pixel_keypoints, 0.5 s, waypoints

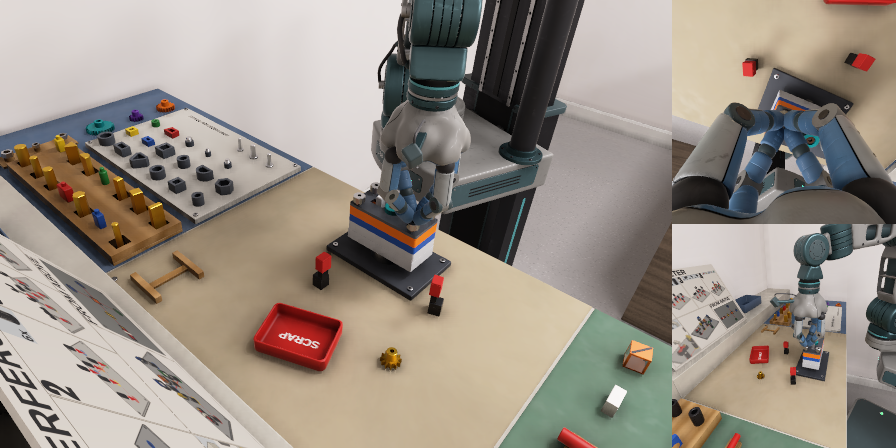R 110 -20 713, -3 80 60, -44 -55 71, 5, tips 0 -12 156, 11 0 157, 0 12 157, -11 0 157. Base. Camera 537, 3 -80 -60

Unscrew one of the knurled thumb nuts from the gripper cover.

R589372510581493511574481507t500501499i496500499m500496499r504500499 B501500499
